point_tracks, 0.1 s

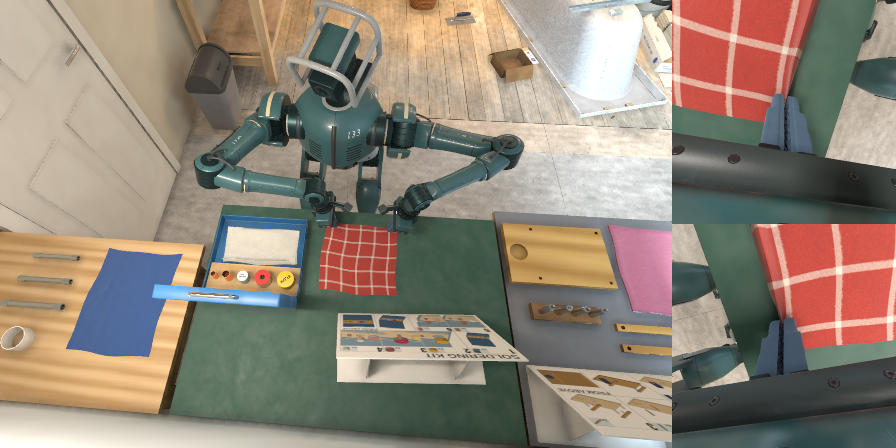R -7 -3 1169, 26 45 85, -10 89 -45, 3. L 189 14 1158, -25 43 87, 10 -88 47, 3. Base. Camera 1899, -1 -45 -89
0: (322.9, 204.7, 1.067)
1: (333.4, 219.2, 1.174)
2: (332.8, 224.9, 1.164)
10: (404.9, 210.7, 1.054)
11: (390.0, 224.0, 1.163)
12: (389.9, 229.8, 1.153)
base: (0.000, 0.000, 0.000)

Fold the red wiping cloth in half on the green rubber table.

0: (323.0, 204.9, 1.069)
1: (333.4, 219.3, 1.176)
2: (332.8, 224.4, 1.168)
10: (404.7, 210.9, 1.058)
11: (389.9, 224.0, 1.167)
12: (389.8, 229.3, 1.158)
